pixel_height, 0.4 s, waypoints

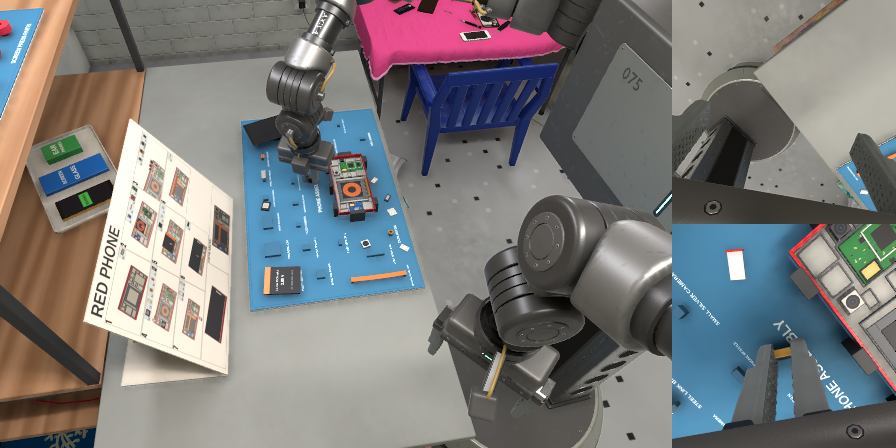R -54 807 733, 6 99 16, 95 0 -31, 13. L 178 592 206, 0 100 0, -76 0 65, 110. Base. Camera 836, 0 80 60, 100 0 0

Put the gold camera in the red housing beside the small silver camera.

R310176027448500517495 L475373245500500500500 B500500500
